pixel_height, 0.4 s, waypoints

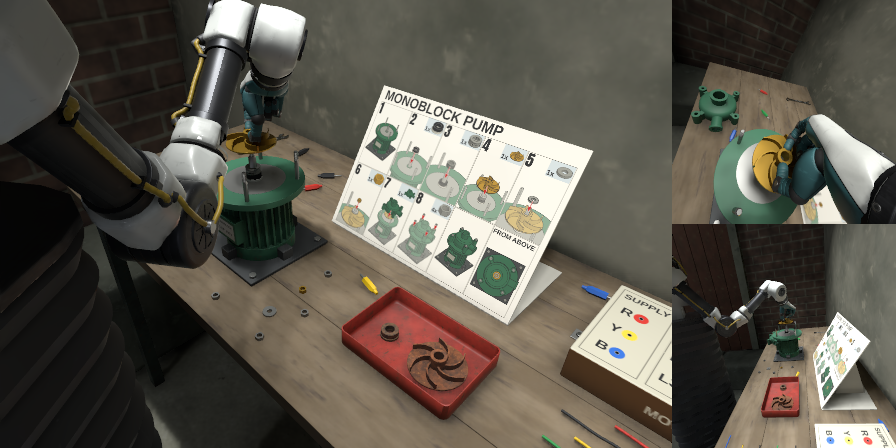R -154 359 795, -17 99 -4, -25 0 97, 10, tips 15 29 107, 18 63 108, 6 45 62, -10 43 56, -22 42 51. Base. Camera 592, -1 57 82, 100 1 0

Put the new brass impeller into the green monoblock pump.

R250145216500500500490t502511495i502487493m500499501r500500500l500500500 B500500500
